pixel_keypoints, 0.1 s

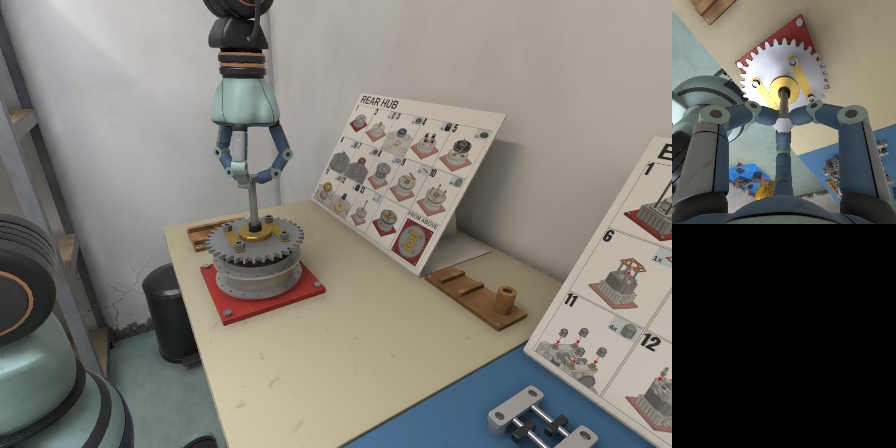R -126 -59 532, -2 91 41, 86 23 -45, 14, tips 0 -15 132, 13 7 131, -13 6 131. Base. Camera 345, 1 -91 -42

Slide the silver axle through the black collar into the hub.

R409320505411443499421447510t500507496i491495493m509495494 B500500500
